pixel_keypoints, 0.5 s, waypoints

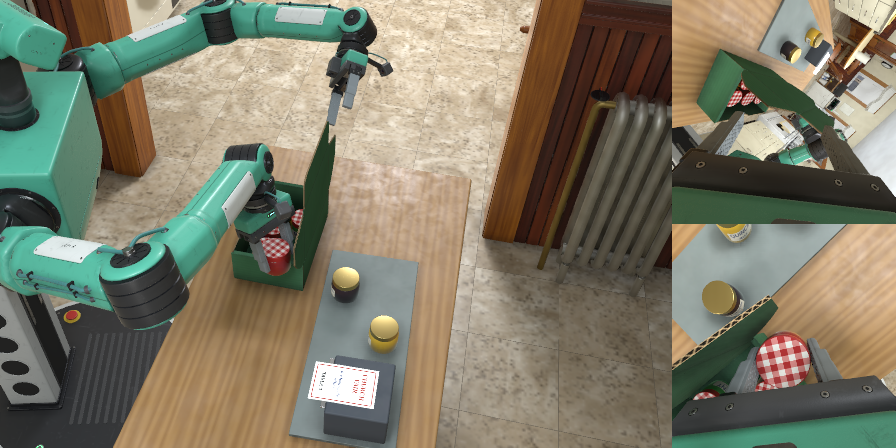R -115 64 1400, 20 82 53, -68 51 -53, 57. L 8 -244 1553, -20 94 -27, 32 -19 -93, 98. Base. Camera 1172, 3 -70 -71

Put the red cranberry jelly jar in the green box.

R440424545464480548452508550 L513258500
